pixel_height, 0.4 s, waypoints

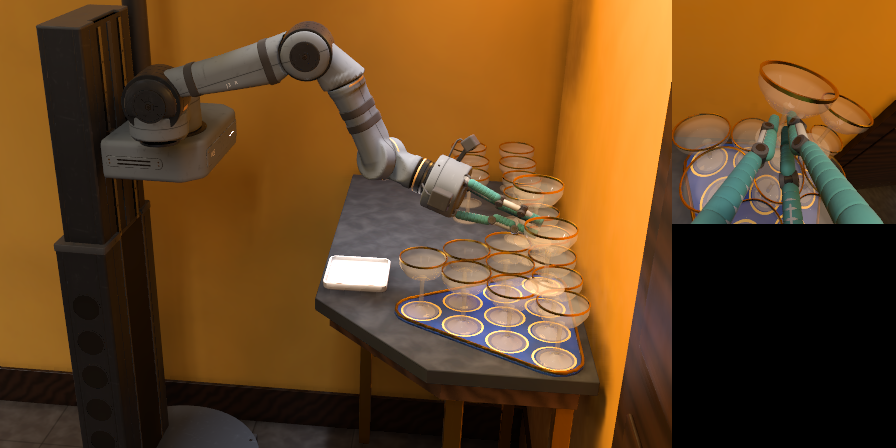R 350 613 1390, 89 28 -35, 4 -83 -55, 15. Base. Camera 801, 0 40 91, 100 -1 0

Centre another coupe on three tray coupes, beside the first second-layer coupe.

R536226188500501500495 B500500500
